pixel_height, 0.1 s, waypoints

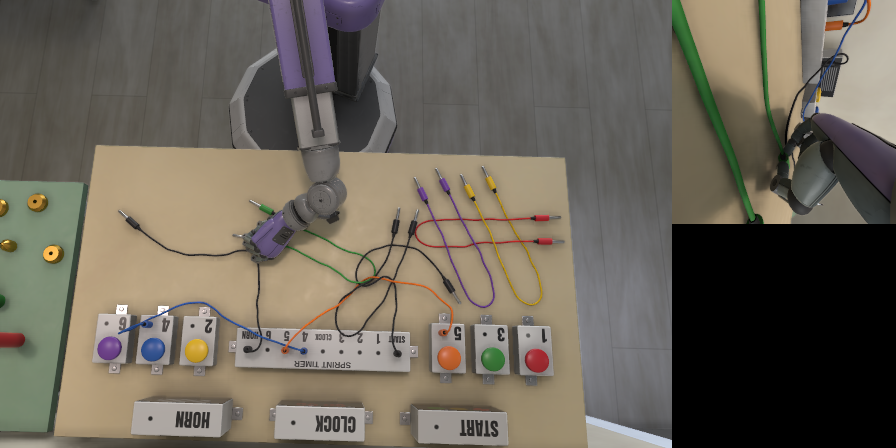R -187 1114 228, -71 66 25, -34 0 -94, 0, tips 17 36 104, 20 58 104, 6 33 79, -9 29 71, -17 31 62. Base. Camera 1120, 0 97 23, 100 0 0

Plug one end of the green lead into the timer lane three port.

R250237028t502514491i502487492m500499495r500499495l500499496
